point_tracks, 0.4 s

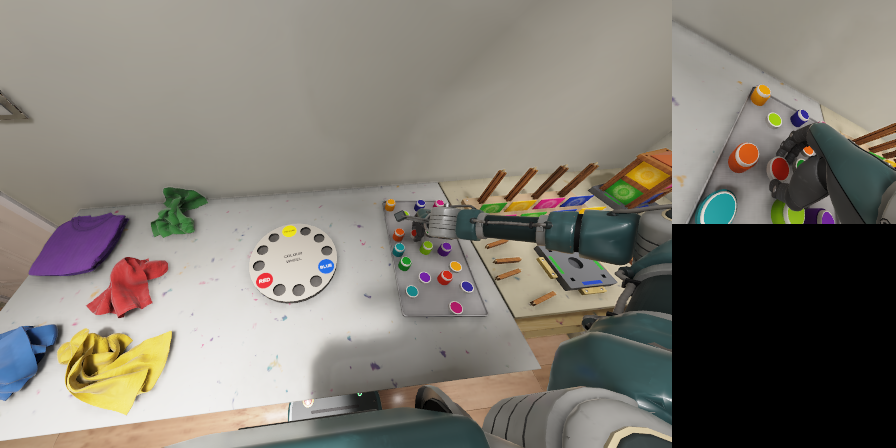R 271 31 751, 0 60 80, 24 -78 58, 29, tips 15 25 124, 24 70 125, 6 69 125, -9 41 57, -21 41 52. Base. Camera 653, 0 -61 -79
0: (427.3, 209.0, 0.655)
1: (415.5, 238.3, 0.737)
2: (415.9, 226.5, 0.765)
3: (0.015, 0.025, 0.124)
4: (0.024, 0.070, 0.125)
5: (0.006, 0.069, 0.125)
6: (-0.009, 0.041, 0.057)
7: (-0.021, 0.041, 0.052)
base: (0.000, 0.000, 0.000)

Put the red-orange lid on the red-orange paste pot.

0: (443.6, 202.5, 0.584)
1: (428.6, 233.7, 0.670)
2: (428.3, 224.7, 0.690)
3: (0.017, 0.049, 0.117)
4: (0.022, 0.057, 0.122)
5: (0.006, 0.059, 0.122)
6: (-0.010, 0.042, 0.056)
